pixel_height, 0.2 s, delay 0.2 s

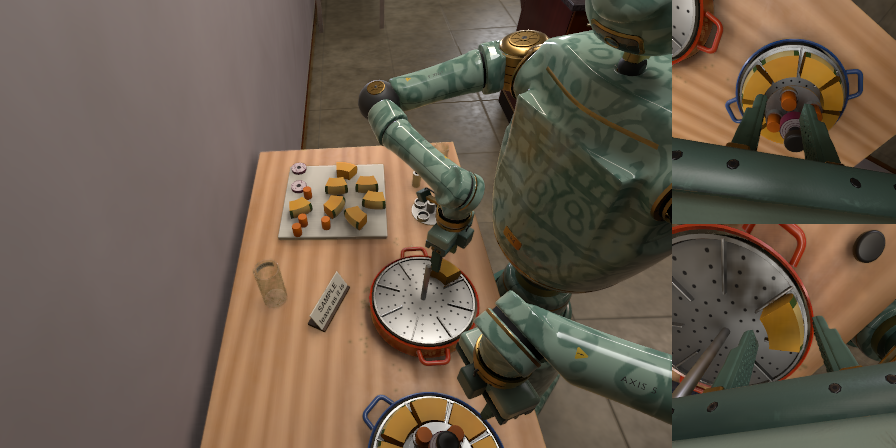R 193 755 559, -1 100 0, 66 1 75, 58. L 172 640 213, 0 100 0, 32 0 -95, 36. Base. Camera 867, -5 75 67, 100 7 0

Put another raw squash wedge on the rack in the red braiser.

R421229122501482499504 L479395227 B500500500
